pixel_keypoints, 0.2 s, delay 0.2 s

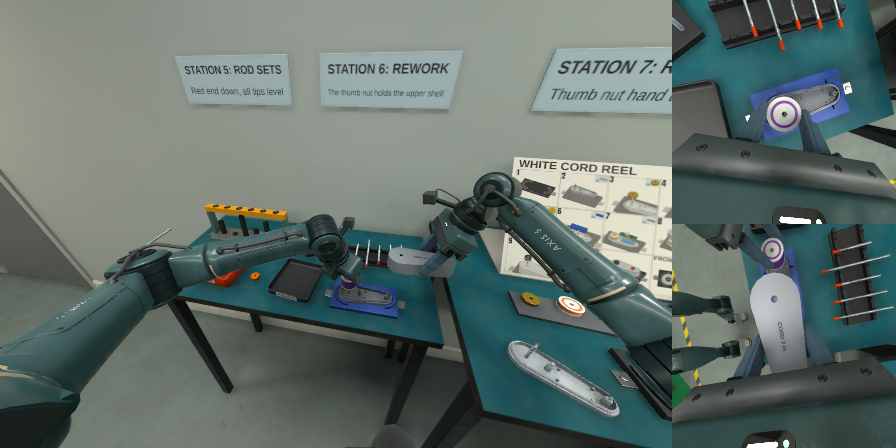R 203 87 524, -43 71 56, 19 -53 82, 52. L 35 138 597, 29 57 77, 75 36 -55, 43. Base. Camera 530, 0 -84 -55

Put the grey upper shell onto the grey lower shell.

R623500500587568506583540495 L499560532519595532504580522 B500500500
